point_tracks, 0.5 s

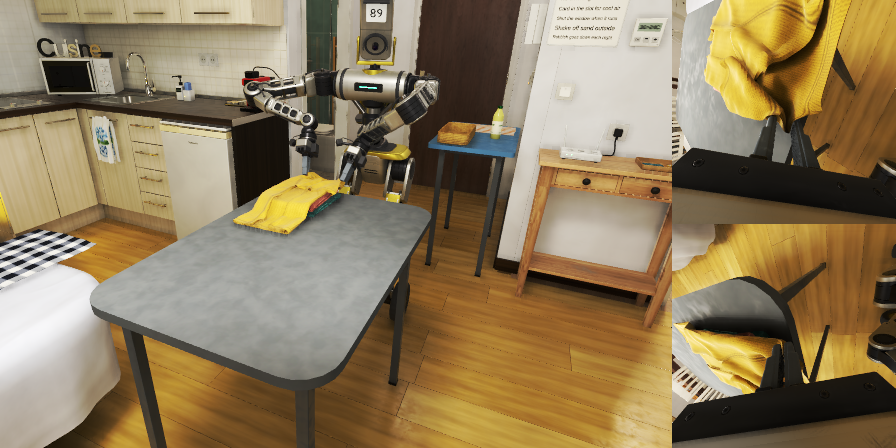R -121 -208 1646, -6 99 -10, 39 11 91, 4. L 31 -170 1579, -43 88 -19, 23 31 92, 22. Base. Camera 545, 2 -91 -41
0: (306.8, 142.0, 1.657)
1: (303.3, 170.5, 1.635)
2: (306.1, 171.9, 1.657)
10: (356.3, 152.4, 1.602)
11: (344.1, 181.1, 1.598)
12: (341.9, 176.6, 1.560)
base: (0.000, 0.000, 0.000)

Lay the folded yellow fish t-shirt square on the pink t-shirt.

0: (306.8, 142.0, 1.657)
1: (303.2, 170.5, 1.634)
2: (306.2, 171.9, 1.657)
10: (359.6, 149.9, 1.601)
11: (347.7, 178.9, 1.601)
12: (345.3, 174.1, 1.558)
